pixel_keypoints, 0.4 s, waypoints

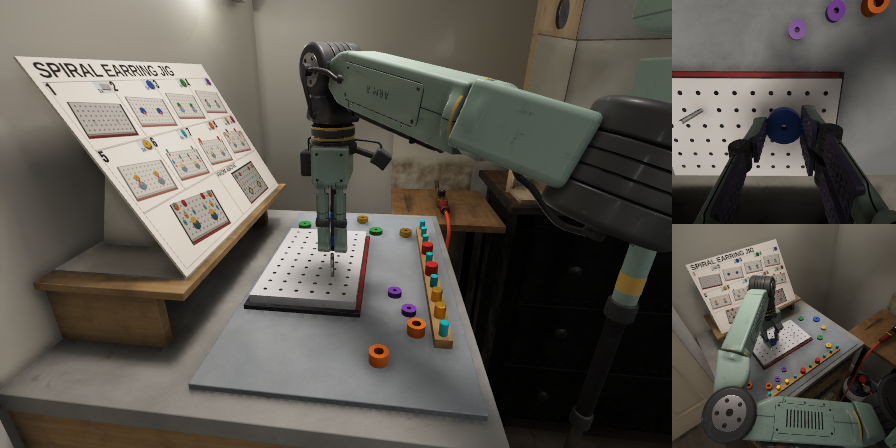R -2 17 592, 1 92 38, -14 38 -91, 34. Base. Camera 345, -1 -92 -38

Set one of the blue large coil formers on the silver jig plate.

R494411494496517469494525520 B500500500
